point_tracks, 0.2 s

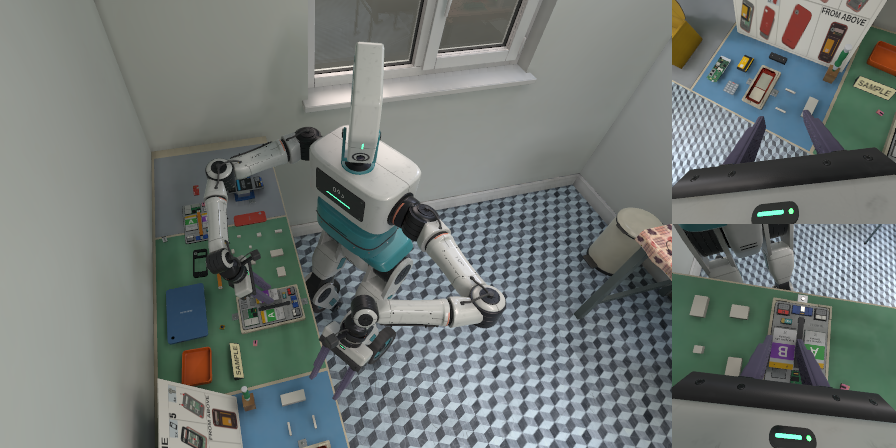R -228 232 1417, 41 48 78, 26 75 -61, 43. L -27 424 1126, -37 83 41, -76 -52 38, 70. Base. Camera 2122, 5 -63 -77
0: (246.1, 278.9, 1.324)
1: (265.0, 284.7, 1.436)
2: (268.2, 300.8, 1.398)
10: (341.7, 350.9, 1.077)
11: (312.1, 371.8, 1.143)
12: (337.7, 394.5, 1.109)
base: (0.000, 0.000, 0.000)

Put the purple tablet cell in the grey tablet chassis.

0: (247.7, 279.6, 1.329)
1: (266.5, 285.7, 1.440)
2: (269.5, 301.1, 1.403)
